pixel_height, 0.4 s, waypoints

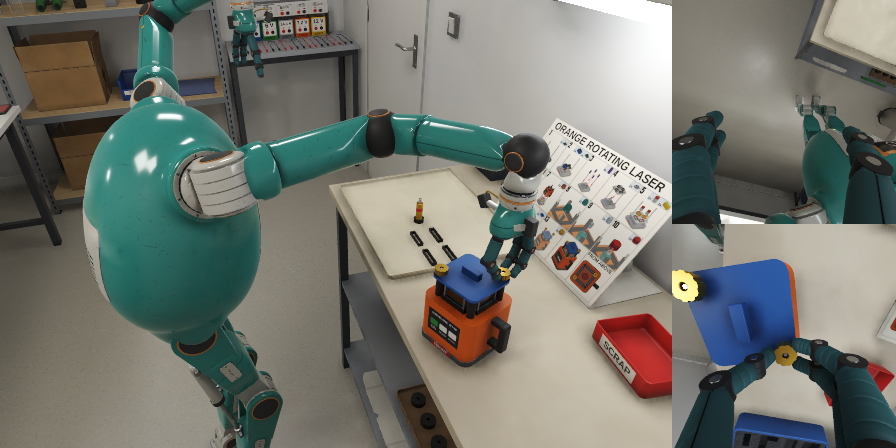R 291 590 717, 0 100 -1, 85 0 52, 16, tips 0 -17 145, 12 17 146, -12 16 146. L -252 382 1379, 0 100 0, 51 0 -86, 126, tips 0 75 145, 12 -74 147, -12 -74 147. Base. Camera 772, -2 55 83, 100 3 0

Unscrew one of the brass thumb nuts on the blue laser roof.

R504270182500396500485t500511496i500494498m500495498 L249064391500500500500 B500500500
